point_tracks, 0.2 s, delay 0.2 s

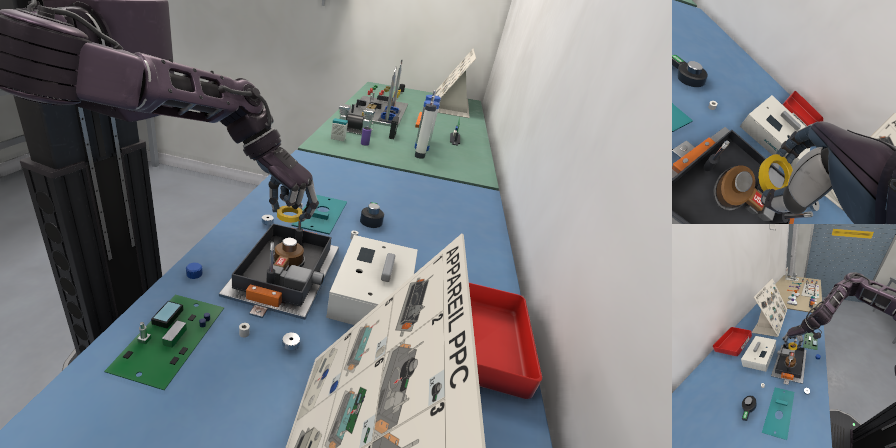R -80 -25 745, -11 85 51, 96 22 -16, 39, tips 13 11 104, 20 62 105, 5 63 105, -8 34 50, -18 34 45. Base. Camera 1358, 11 -86 -50
0: (294.9, 145.8, 0.684)
1: (275.1, 205.7, 0.749)
2: (306.1, 212.9, 0.740)
3: (0.013, 0.011, 0.104)
4: (0.020, 0.062, 0.105)
5: (0.005, 0.063, 0.105)
6: (-0.008, 0.034, 0.050)
7: (-0.018, 0.034, 0.045)
base: (0.000, 0.000, 0.000)

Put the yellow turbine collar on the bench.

0: (279.1, 167.5, 0.602)
1: (262.8, 233.6, 0.667)
2: (288.4, 239.9, 0.659)
3: (0.014, 0.027, 0.102)
4: (0.019, 0.054, 0.104)
5: (0.005, 0.054, 0.103)
6: (-0.008, 0.034, 0.048)
7: (-0.018, 0.035, 0.043)
